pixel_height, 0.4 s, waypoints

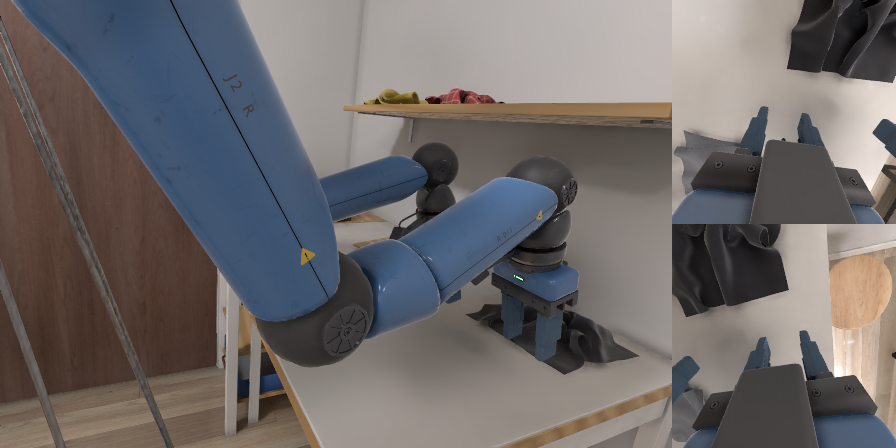R 296 272 492, 21 97 12, 42 2 -91, 44. L 214 271 646, 23 97 8, 41 -2 -91, 44. Base. Camera 336, 2 25 97, 100 -8 0

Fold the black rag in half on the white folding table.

R558336052490499521500 L474291052489499522500 B500500500
